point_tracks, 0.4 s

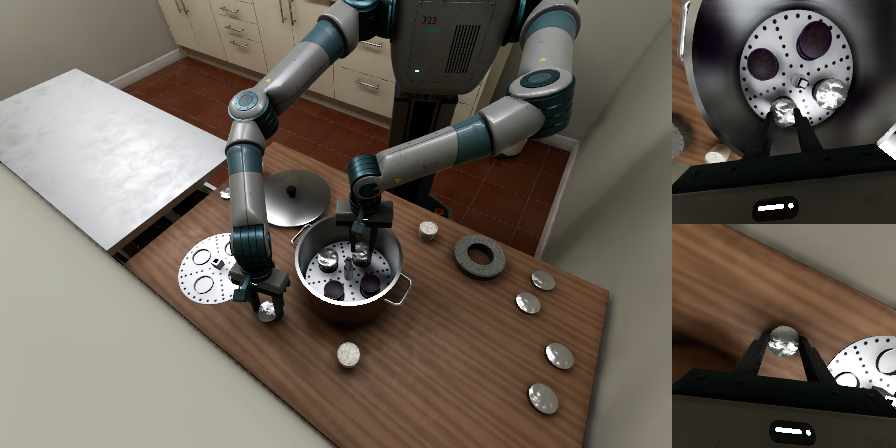R -178 227 802, -2 72 69, -94 -24 23, 57. L 70 61 822, 4 60 80, -100 -4 7, 36. Base. Camera 1586, -4 -60 -80
0: (260.4, 282.5, 0.719)
1: (280.4, 314.0, 0.794)
2: (254.3, 305.0, 0.811)
10: (362.8, 218.2, 0.727)
11: (350.8, 245.3, 0.824)
12: (371.6, 246.2, 0.820)
base: (0.000, 0.000, 0.000)

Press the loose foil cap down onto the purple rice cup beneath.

0: (260.4, 282.7, 0.720)
1: (280.1, 314.0, 0.794)
2: (254.6, 305.3, 0.811)
10: (362.7, 219.7, 0.732)
11: (350.7, 246.5, 0.829)
12: (371.4, 247.4, 0.825)
